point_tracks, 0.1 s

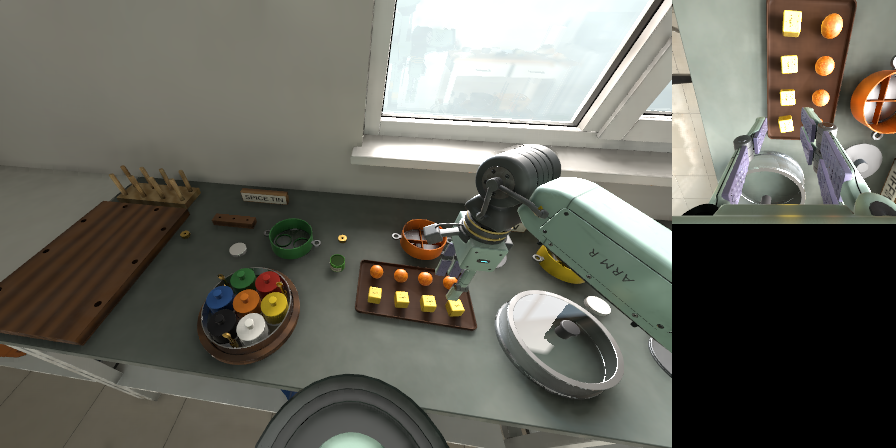R 228 113 493, -1 71 70, 13 -70 70, 43. Base. Camera 554, 0 -71 -70
0: (475.0, 239.8, 0.408)
1: (453.5, 294.3, 0.470)
2: (447.4, 266.9, 0.515)
base: (0.000, 0.000, 0.000)

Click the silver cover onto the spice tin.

0: (508.5, 245.7, 0.403)
1: (482.6, 299.9, 0.465)
2: (473.9, 271.8, 0.510)
